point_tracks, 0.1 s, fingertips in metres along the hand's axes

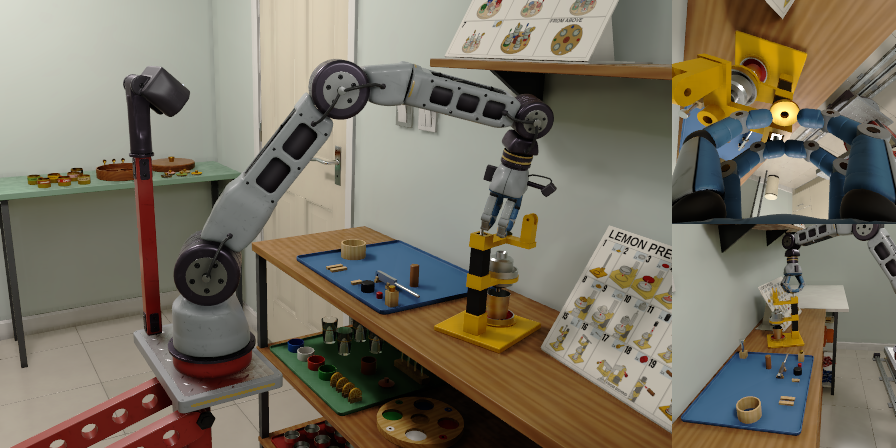R 336 16 1382, -16 90 41, -45 30 -84, 23, tips 19 -18 131, 18 21 131, -18 6 130, -18 -6 130. Base. Camera 1449, 1 -96 -26
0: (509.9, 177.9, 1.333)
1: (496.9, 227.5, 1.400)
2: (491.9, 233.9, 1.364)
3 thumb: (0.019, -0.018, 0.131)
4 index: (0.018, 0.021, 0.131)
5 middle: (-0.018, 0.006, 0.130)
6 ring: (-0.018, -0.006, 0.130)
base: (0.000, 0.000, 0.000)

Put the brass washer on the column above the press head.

0: (498.8, 167.5, 1.355)
1: (482.1, 219.0, 1.408)
2: (482.3, 222.9, 1.382)
3 thumb: (0.019, -0.014, 0.129)
4 index: (0.018, 0.015, 0.128)
5 middle: (-0.018, 0.003, 0.128)
6 ring: (-0.018, -0.002, 0.128)
